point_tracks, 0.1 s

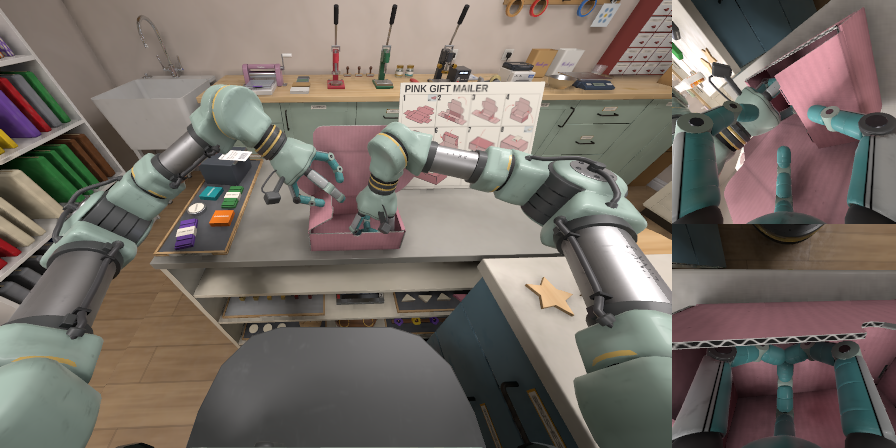R 82 25 588, -10 69 71, -88 -40 26, 0, tips 0 -7 128, 7 4 129, -6 5 129. L -5 -67 495, 69 49 52, -72 50 48, 61, tips 0 37 140, 34 -20 141, -34 -20 141. Base. Head 0 45. Camera 1292, 0 -71 -71
0: (377.0, 196.9, 0.503)
1: (369.7, 234.1, 0.585)
2: (362.8, 230.9, 0.591)
3: (0.000, -0.007, 0.128)
4: (0.007, 0.004, 0.129)
5: (-0.006, 0.005, 0.129)
10: (289.2, 157.7, 0.433)
11: (320.0, 202.8, 0.515)
12: (346.3, 182.0, 0.476)
13: (0.000, 0.037, 0.140)
14: (0.034, -0.020, 0.141)
15: (-0.034, -0.020, 0.141)
base: (0.000, 0.000, 0.000)
head: (-0.001, 0.785)

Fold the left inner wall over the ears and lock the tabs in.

0: (377.0, 200.4, 0.511)
1: (369.9, 236.8, 0.593)
2: (363.0, 233.7, 0.598)
3: (0.000, -0.006, 0.129)
4: (0.004, 0.002, 0.128)
5: (-0.004, 0.002, 0.128)
10: (289.2, 158.5, 0.435)
11: (320.0, 203.3, 0.517)
12: (346.3, 182.2, 0.478)
13: (0.000, 0.038, 0.141)
